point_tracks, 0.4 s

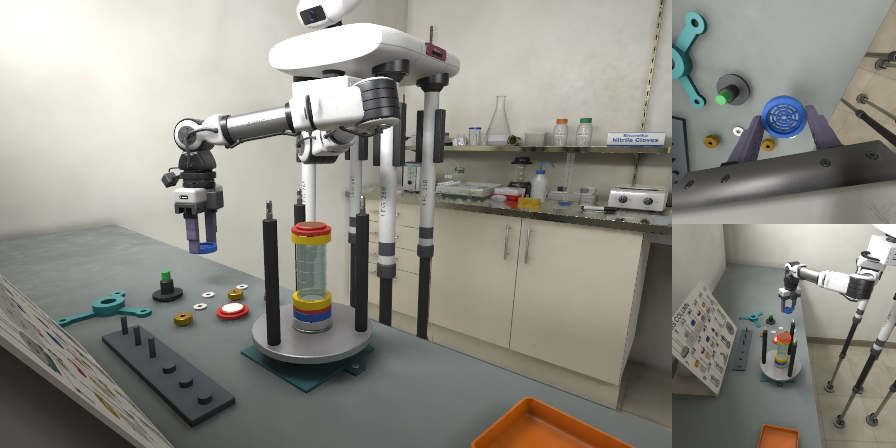R -282 42 826, 0 98 20, 21 -20 96, 55. Base. Camera 302, 0 -98 -20
0: (198.4, 186.2, 0.802)
1: (192.3, 247.2, 0.790)
2: (211.4, 238.5, 0.862)
base: (0.000, 0.000, 0.000)

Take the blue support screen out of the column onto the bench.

0: (200.2, 220.4, 0.820)
1: (195.2, 279.8, 0.813)
2: (211.5, 270.0, 0.876)
